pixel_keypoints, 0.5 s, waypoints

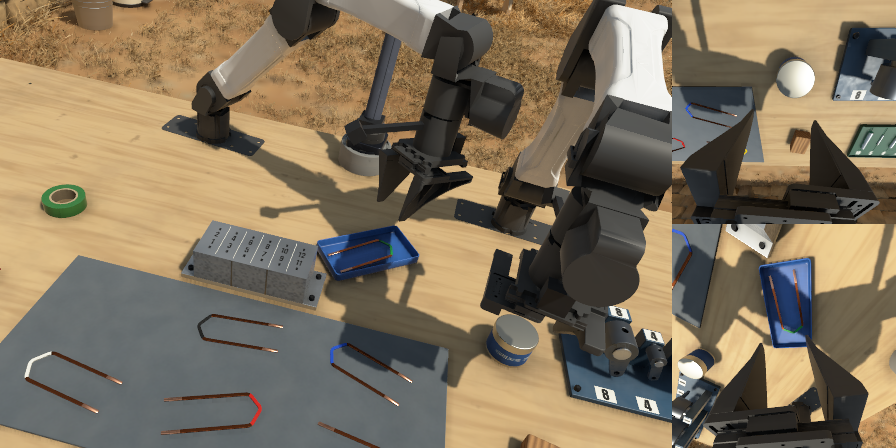R 85 -30 782, -19 83 52, -50 -54 68, 54. L 233 106 636, -17 78 61, 91 36 -21, 75. Camera 562, 14 -76 -63

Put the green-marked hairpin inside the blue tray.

done
